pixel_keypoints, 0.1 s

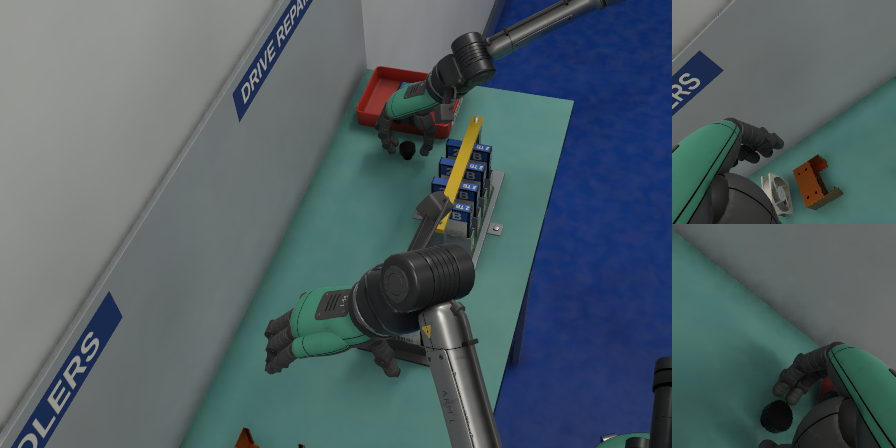R 123 -132 1438, 10 64 76, -94 -20 29, 40, tips 15 19 125, 24 74 125, 6 74 126, -10 40 66, -22 39 60. L 2 140 898, 9 64 76, 94 19 -27, 96, tips 15 12 123, 21 -106 124, 4 -106 125, -13 -107 122, -28 -104 102. Camera 1044, -9 -64 -76

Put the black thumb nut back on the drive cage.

R568304501584387502556381500t500505500i500495500m500495500r500500499l500500500 L488595499
